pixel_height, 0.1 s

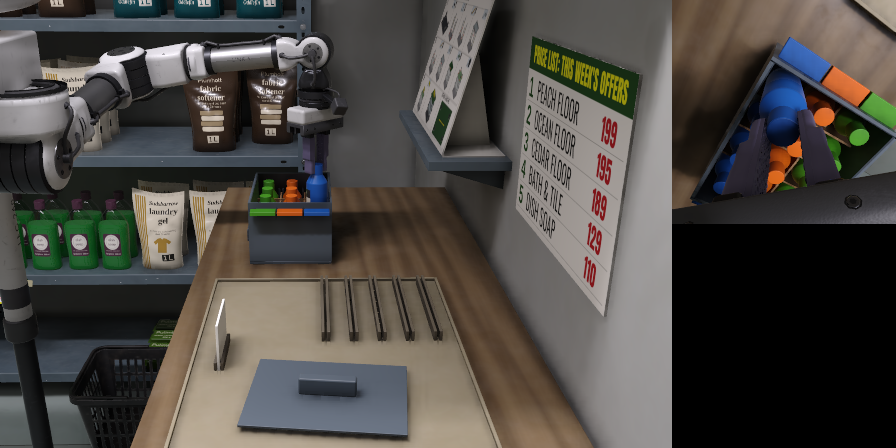R -37 386 1394, 0 100 0, -69 0 -73, 23. Base. Camera 587, 0 34 94, 100 -1 0

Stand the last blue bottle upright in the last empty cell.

R315182166500500500477 B500500500
